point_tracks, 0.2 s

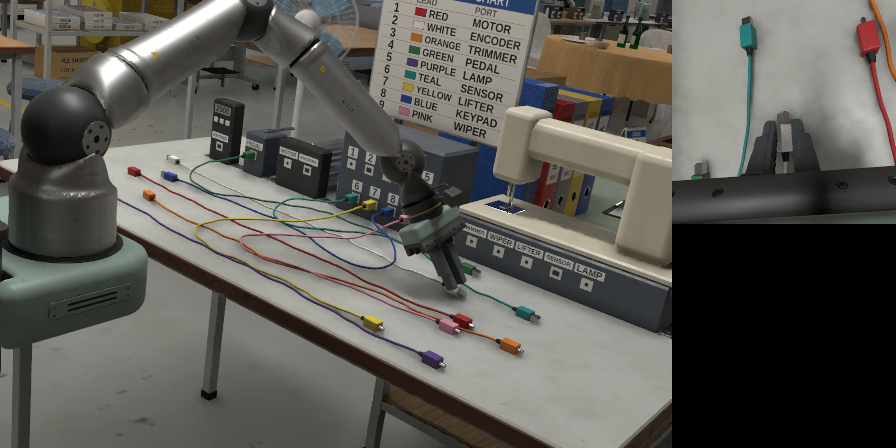R 204 96 1474, 41 90 12, -71 40 -59, 14. Base. Camera 1364, 14 -94 -32
0: (425.9, 215.9, 1.460)
1: (459.6, 274.7, 1.484)
2: (447.4, 283.2, 1.464)
base: (0.000, 0.000, 0.000)

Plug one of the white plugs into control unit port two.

0: (421.8, 217.9, 1.452)
1: (455.7, 277.0, 1.476)
2: (443.3, 285.5, 1.457)
